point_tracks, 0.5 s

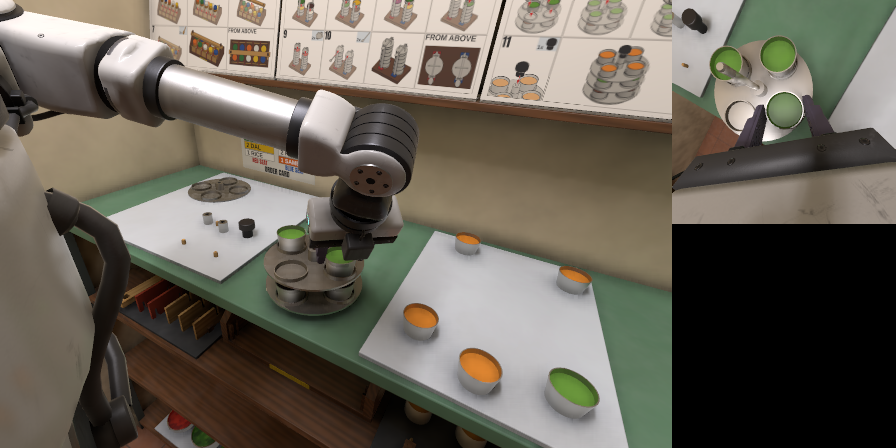R 8 44 483, -14 49 86, 98 -5 19, 51. Camera 364, 5 -88 -48
0: (355.6, 210.5, 0.380)
1: (316.8, 253.9, 0.477)
2: (362.7, 250.7, 0.490)

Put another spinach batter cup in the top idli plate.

0: (355.6, 210.5, 0.380)
1: (311.9, 254.3, 0.475)
2: (367.5, 250.4, 0.491)
